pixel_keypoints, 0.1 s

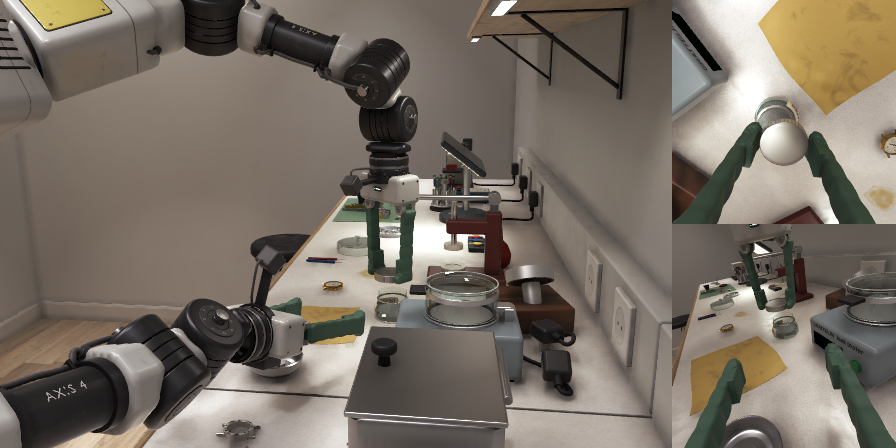R -17 130 926, 52 0 85, 85 11 -52, 90. L 90 76 1107, 3 97 23, -60 -17 78, 50. Camera 410, -2 -97 -23

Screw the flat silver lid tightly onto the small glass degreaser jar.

R435654500 L554465491542564488566577494
